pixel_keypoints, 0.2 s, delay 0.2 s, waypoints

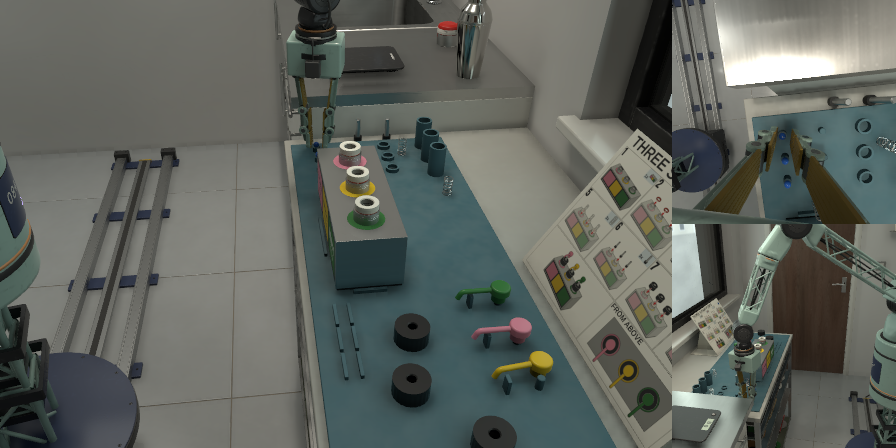R -44 -209 1442, -1 82 58, 99 7 -10, 26. Base. Camera 716, 0 -81 -58

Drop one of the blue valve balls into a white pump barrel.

R480300501471369501490370501 B500501500
